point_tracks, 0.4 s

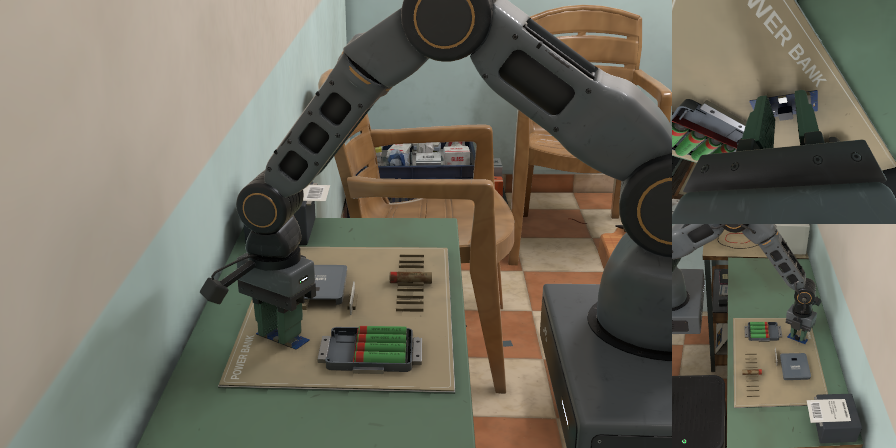R -78 141 1184, 4 92 40, -80 -22 57, 26. Base. Camera 620, -4 -92 -40
0: (272.9, 246.8, 1.136)
1: (291.4, 330.4, 1.171)
2: (266.0, 320.9, 1.197)
base: (0.000, 0.000, 0.000)

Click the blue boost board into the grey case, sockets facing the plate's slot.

0: (273.0, 247.0, 1.136)
1: (286.2, 328.6, 1.177)
2: (271.2, 323.0, 1.192)
